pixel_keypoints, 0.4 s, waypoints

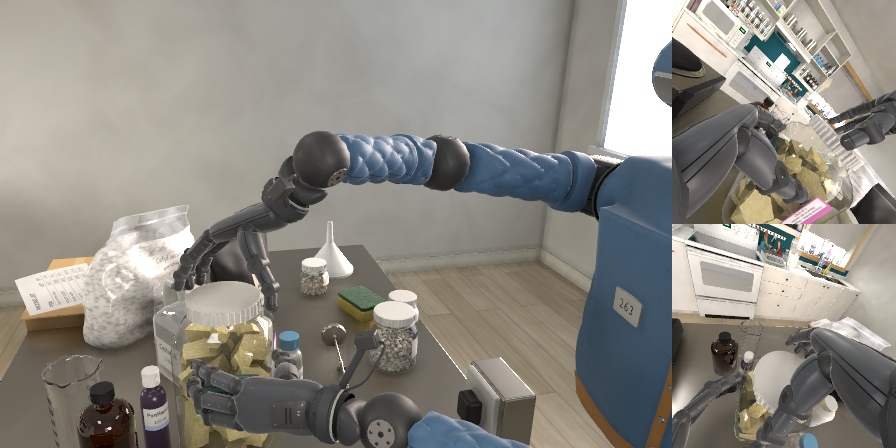R -146 94 765, -13 99 8, -91 -15 38, 96, tips 17 -21 117, 30 116 118, 6 116 119, -19 116 116. L -124 185 747, -48 -17 86, 88 -11 47, 94, tips 18 7 123, 29 -101 125, 6 -106 125, -17 -98 121. Camera 559, 1 -95 -32

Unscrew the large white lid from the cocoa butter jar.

R406483494418634486364595515t500499500i500500500m500500500r500500500 L441769502439697497367723505t499496501i499502501m500500500r500500500
